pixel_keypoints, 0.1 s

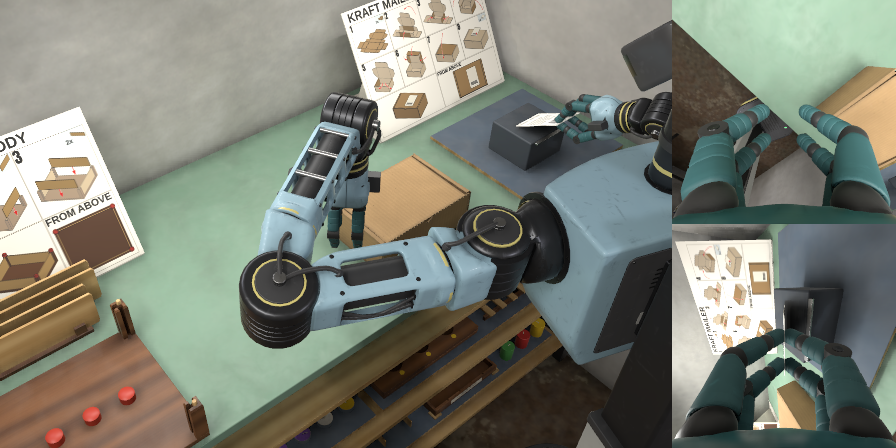R 479 -218 1492, -53 -11 84, 31 90 31, 0, tips 19 -5 130, 19 6 130, -19 6 130, -19 -5 131. L 19 11 1172, 0 73 69, 9 -68 72, 30, tips 19 23 131, 19 -23 131, -19 -23 131, -19 23 131. Base. Camera 1808, 0 -73 -69

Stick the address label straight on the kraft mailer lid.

R784317481732313483734327483t500510495i500486493m500486493r500515492 L511424500512492502509527499t500500500i500500500m500500500r500500500 B500500500
